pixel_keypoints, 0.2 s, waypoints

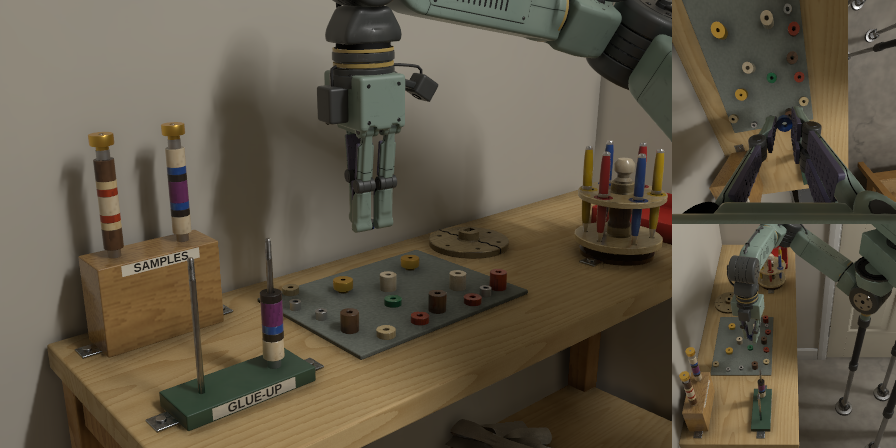R 32 -16 825, 3 95 31, 45 26 -85, 18. Camera 374, -2 -95 -30

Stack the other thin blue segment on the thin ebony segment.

R498291447495463440505469458
